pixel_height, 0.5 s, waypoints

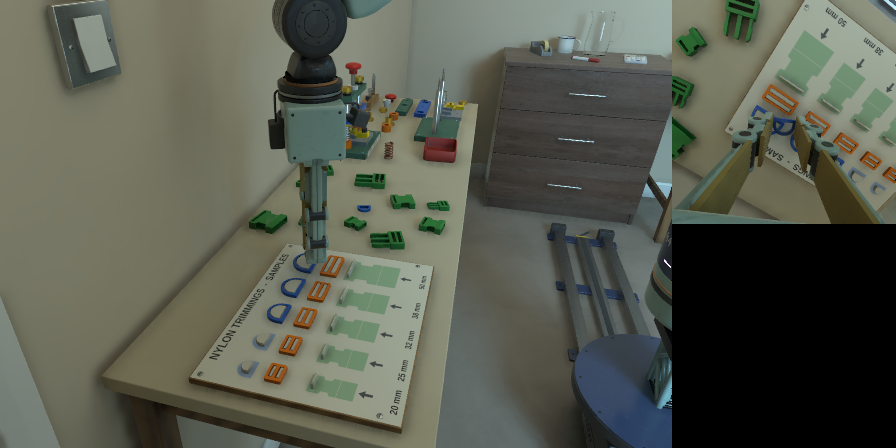R -32 414 691, 1 100 1, 17 1 -98, 33. Camera 484, 0 48 88, 100 -1 0

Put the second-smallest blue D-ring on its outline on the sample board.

R278287066499544501494
